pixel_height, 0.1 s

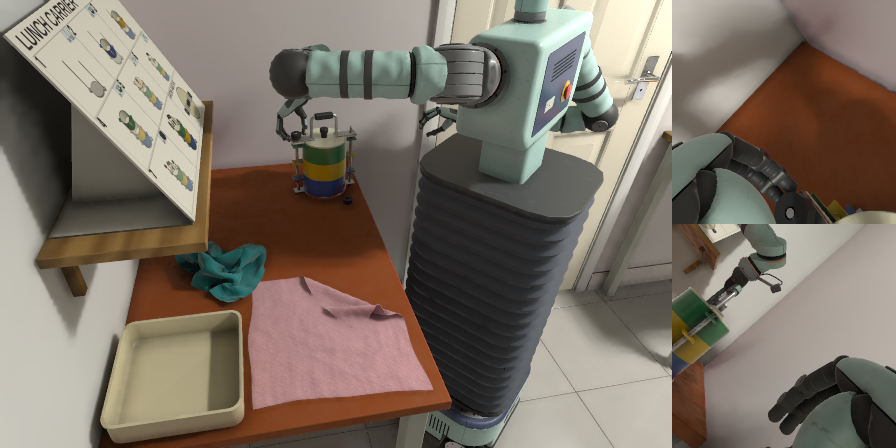R 284 633 1354, -72 70 6, -69 -72 6, 22, tips 13 22 105, 18 56 106, 4 56 105. L -104 566 1178, 22 97 6, 94 -22 24, 31, tips 13 -18 104, 17 -61 105, 4 -61 105. Base. Camera 753, 1 59 80, 100 -1 0

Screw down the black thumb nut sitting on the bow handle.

R425128120500500500499t500500500i499500499m500500500 L295133187500505500491t499495500i500505500m500505500
